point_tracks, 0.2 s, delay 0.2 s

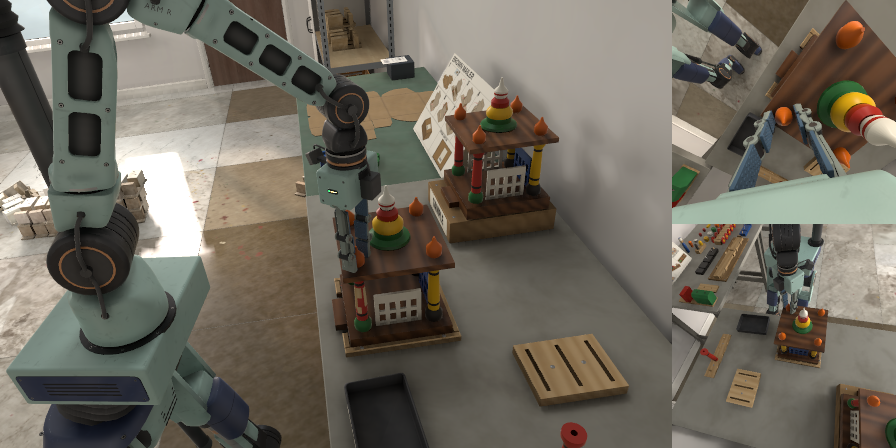R 36 51 911, 10 83 56, 53 -52 67, 36. Base. Camera 765, -10 -83 -55
0: (349.3, 193.8, 0.844)
1: (347.0, 260.8, 0.892)
2: (362.9, 243.2, 0.930)
base: (0.000, 0.000, 0.000)

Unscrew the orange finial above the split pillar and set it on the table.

0: (349.4, 193.7, 0.844)
1: (339.4, 253.5, 0.911)
2: (370.9, 250.1, 0.910)
